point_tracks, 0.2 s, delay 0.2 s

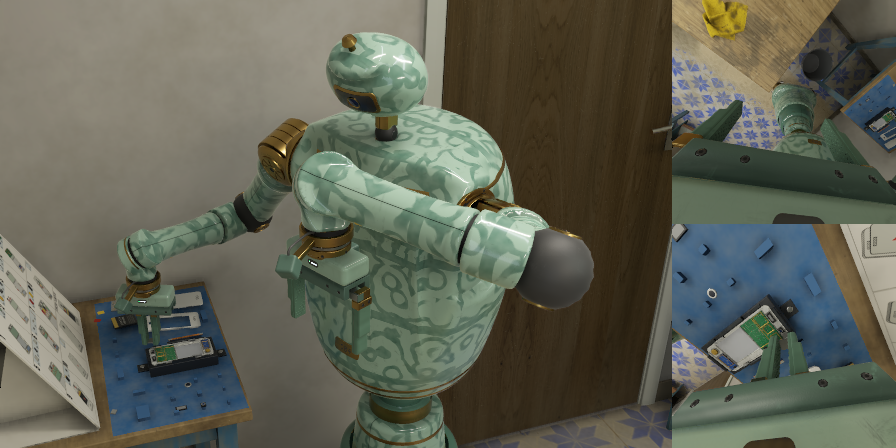R -390 240 1770, 0 89 46, -100 -3 6, 12. L -11 137 1138, 1 89 46, -69 -32 64, 110. Base. Camera 1074, -1 -89 -45
0: (143.8, 288.6, 1.714)
1: (157.4, 337.4, 1.769)
2: (142.3, 336.8, 1.771)
10: (325.7, 246.4, 1.083)
11: (294.9, 305.5, 1.180)
12: (361.2, 344.1, 1.096)
base: (0.000, 0.000, 0.000)

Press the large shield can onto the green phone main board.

0: (153.4, 300.9, 1.686)
1: (166.8, 348.6, 1.745)
2: (152.4, 351.3, 1.737)
10: (325.6, 246.5, 1.083)
11: (294.9, 305.5, 1.180)
12: (361.1, 344.2, 1.096)
